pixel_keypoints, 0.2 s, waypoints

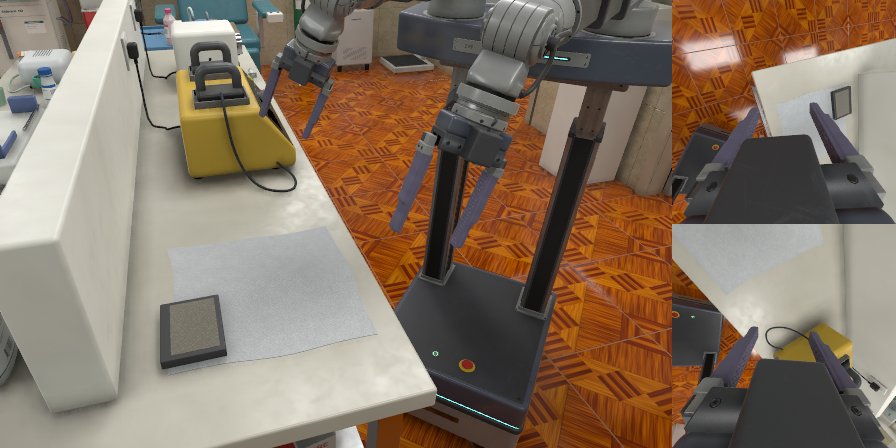R -90 -186 891, -37 67 65, -89 -45 -5, 75. L 114 6 606, -33 88 33, -92 -23 -31, 75. Camera 552, 1 -83 -55

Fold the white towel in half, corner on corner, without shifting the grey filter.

R500261470493366477446325465 L613348534539469504599497527
